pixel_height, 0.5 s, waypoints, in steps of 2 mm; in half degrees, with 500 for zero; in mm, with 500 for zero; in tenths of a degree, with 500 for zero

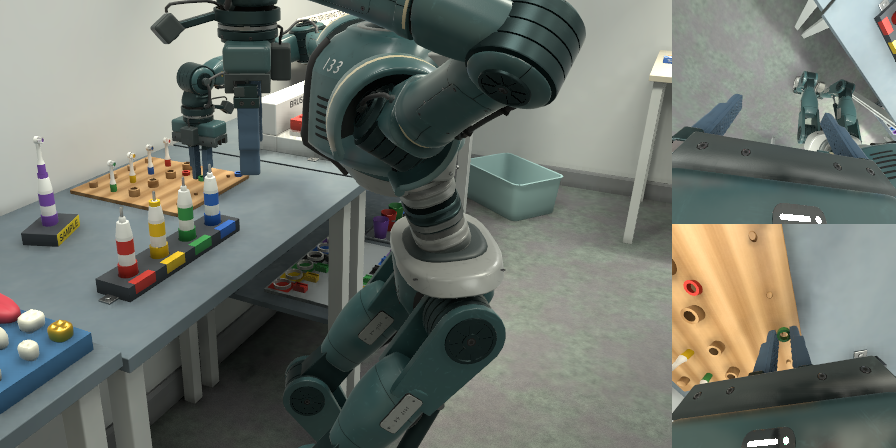R -285 526 1457, 0 100 0, 90 0 -43, 17. L -92 243 767, 0 100 0, -8 0 100, 110. Base. Camera 1381, 1 40 92, 100 -1 0

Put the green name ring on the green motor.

R195138477500471500496 L251145569 B500500500
